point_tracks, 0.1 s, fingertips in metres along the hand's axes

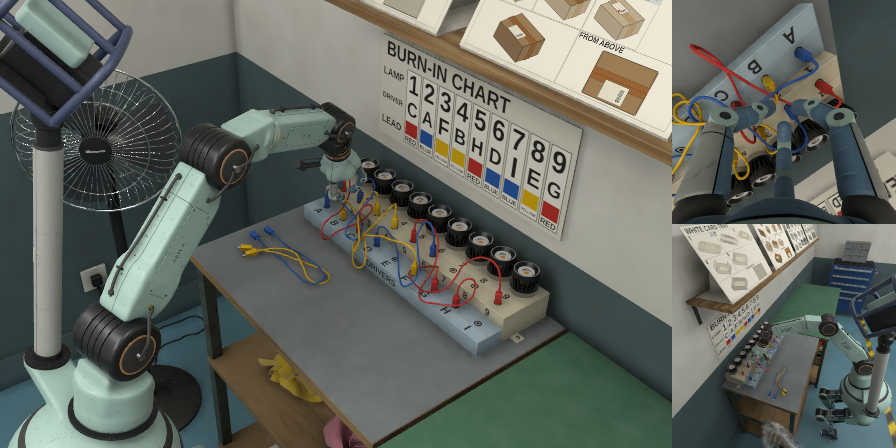R 21 -84 1916, 11 52 85, 43 -79 43, 21, tips 0 -19 147, 16 9 147, -16 10 147. Base. Camera 1161, 0 -82 -57
0: (338.4, 159.0, 1.814)
1: (339.9, 194.8, 1.907)
2: (347.2, 181.7, 1.925)
3 thumb: (0.000, -0.019, 0.147)
4 index: (0.016, 0.009, 0.147)
5 middle: (-0.016, 0.010, 0.147)
base: (0.000, 0.000, 0.000)

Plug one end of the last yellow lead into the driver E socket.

0: (330.6, 155.6, 1.810)
1: (328.0, 195.3, 1.894)
2: (336.8, 184.3, 1.914)
3 thumb: (0.000, -0.018, 0.147)
5 middle: (-0.016, 0.009, 0.147)
